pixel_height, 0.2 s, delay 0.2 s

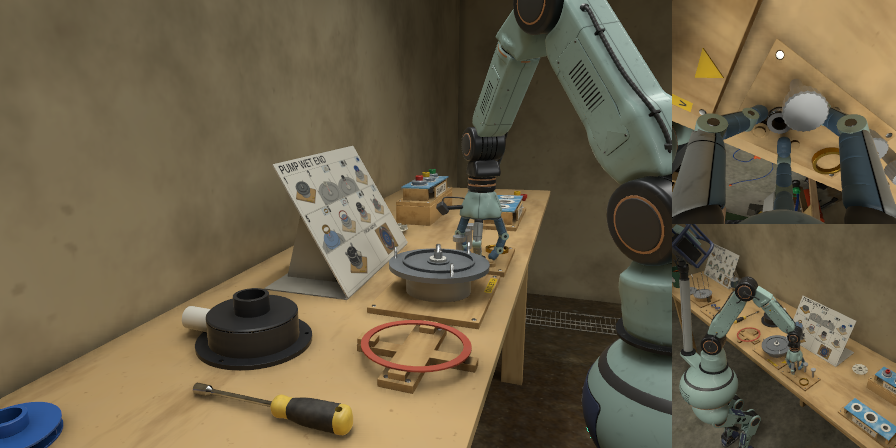R 311 344 1098, -1 100 0, 37 0 93, 43, tips 0 -29 146, 26 15 147, -26 15 146. Base. Camera 372, -1 23 97, 100 4 0

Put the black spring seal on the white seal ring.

R478255028500500500501t500500500m500500501
